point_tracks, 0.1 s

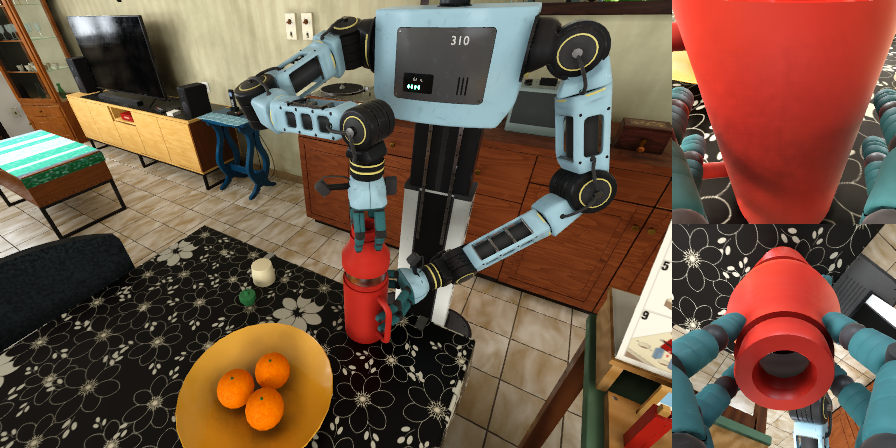R 59 22 657, 4 82 58, -7 -57 82, 46, tips 19 -31 130, 19 31 131, -19 31 131, -19 -31 131. L 81 174 766, -93 34 -11, -29 -54 79, 112, tips 19 66 131, 19 -66 131, -19 -66 131, -19 66 131. Base. Camera 677, -4 -82 -57
0: (365.8, 179.9, 0.588)
1: (367.7, 244.8, 0.630)
2: (362.9, 224.5, 0.684)
3: (0.019, -0.031, 0.130)
4: (0.019, 0.031, 0.131)
5: (-0.019, 0.031, 0.131)
6: (-0.019, -0.031, 0.131)
10: (417.9, 280.3, 0.779)
11: (360.4, 279.7, 0.818)
12: (381.8, 321.2, 0.714)
13: (0.019, 0.066, 0.131)
14: (0.019, -0.066, 0.131)
15: (-0.019, -0.066, 0.131)
16: (-0.019, 0.066, 0.131)
base: (0.000, 0.000, 0.000)

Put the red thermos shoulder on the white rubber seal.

0: (365.6, 179.9, 0.588)
1: (366.9, 242.3, 0.636)
2: (363.2, 226.7, 0.678)
3: (0.018, -0.014, 0.126)
4: (0.019, 0.001, 0.120)
5: (-0.019, 0.002, 0.122)
6: (-0.019, -0.002, 0.122)
10: (417.8, 280.3, 0.779)
11: (360.6, 280.3, 0.816)
12: (381.2, 320.4, 0.715)
13: (0.019, 0.060, 0.131)
14: (0.019, -0.060, 0.131)
15: (-0.019, -0.060, 0.131)
16: (-0.019, 0.060, 0.131)
